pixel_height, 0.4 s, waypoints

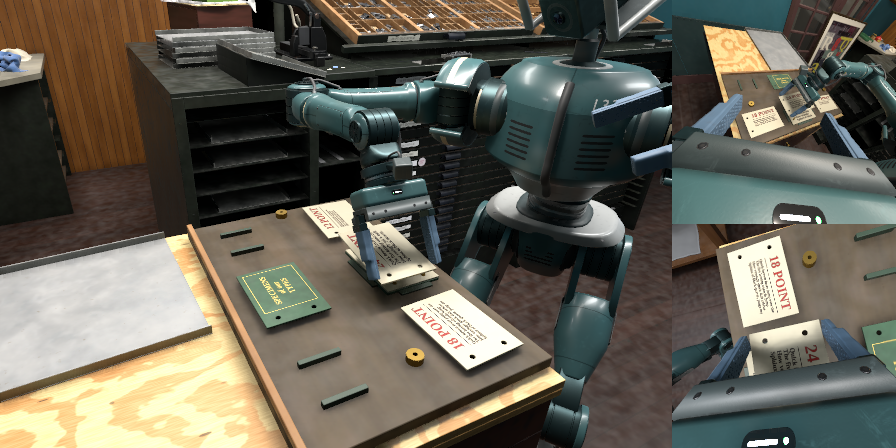R 109 384 605, 23 85 -48, -89 -1 -45, 99. L 320 154 508, -89 42 15, 10 -13 99, 110. Base. Camera 490, 1 47 89, 100 -2 0

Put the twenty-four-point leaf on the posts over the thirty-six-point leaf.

R409258094501499500494 L622137336500500500500 B500500500
